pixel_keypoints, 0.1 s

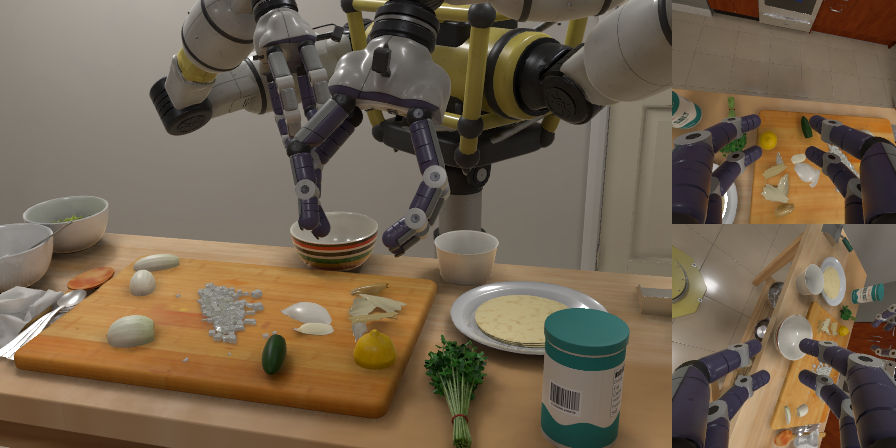R -49 -164 1440, 26 94 -22, 9 -25 -96, 61, tips 29 -49 234, 29 38 235, -29 38 235, -29 -38 234. L 26 2 984, -24 96 -12, -95 -21 22, 79, tips 29 53 235, 29 -51 235, -29 -51 235, -29 51 235. Camera 558, -4 -93 -36

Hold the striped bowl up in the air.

R463292490474392487480373496t500512500i500496500m500496500r500504500 L502379499451511499524527505t500499500i500499500m500499500r500501500
